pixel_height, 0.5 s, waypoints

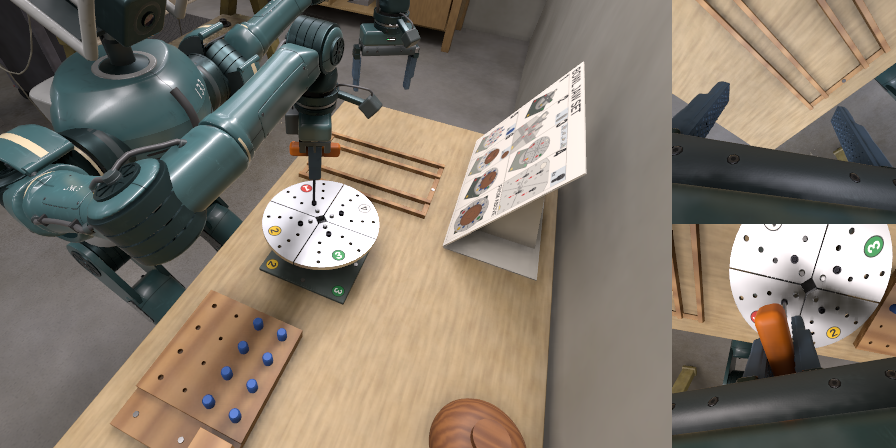R -16 422 507, 0 100 0, 3 0 -100, 17. L 122 414 797, 1 100 1, -99 1 -15, 106. Base. Camera 617, 4 75 67, 100 -5 0

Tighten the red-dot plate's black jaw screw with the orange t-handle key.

R314169189500476500483 L380083203 B500500500
